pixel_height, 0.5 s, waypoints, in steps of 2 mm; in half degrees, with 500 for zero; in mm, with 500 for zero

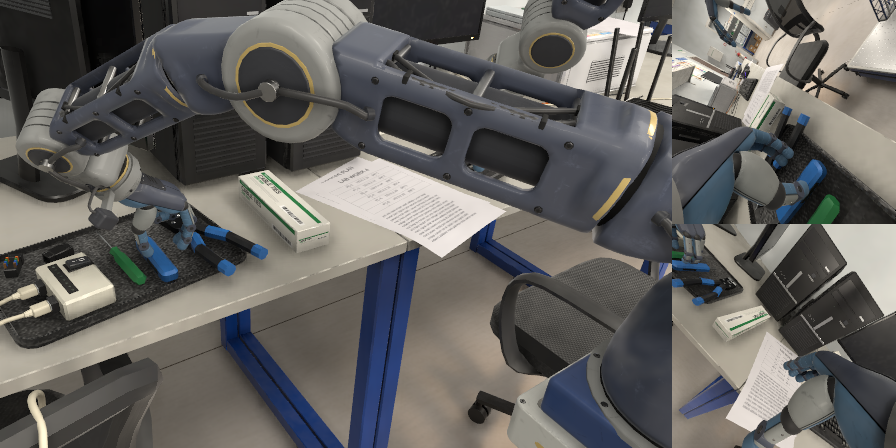R 184 323 757, 0 100 0, -57 0 82, 81, tips 13 -10 103, 18 89 104, 3 90 105, -11 90 102. L -208 448 671, -8 99 11, -80 0 -60, 31, tips 13 -18 104, 20 -61 105, 5 -61 105, -8 -34 56. Camera 1256, 3 51 86, 100 -6 0

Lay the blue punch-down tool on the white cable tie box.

R452150466 L167267385500500500501t500500500i500500500m500500501r500500499
